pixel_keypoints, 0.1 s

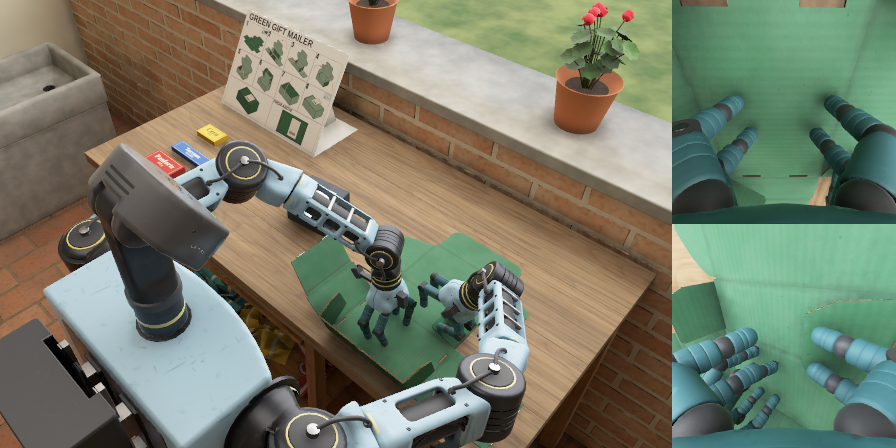R 210 186 1274, -39 34 86, 59 80 -5, 42, tips 19 -28 113, 19 30 114, -19 29 113, -19 -28 112. L 112 216 1263, 9 77 63, 70 -50 51, 72, tips 18 44 130, 19 -44 130, -19 -35 131, -19 35 131. Base. Camera 1045, 0 -72 -69

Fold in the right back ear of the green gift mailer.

R628610504589614504604645504t500500500i500499499m500499499r500500501 L547597510562642505538673512t500496501i500504501m500495500r500505500 B500500500
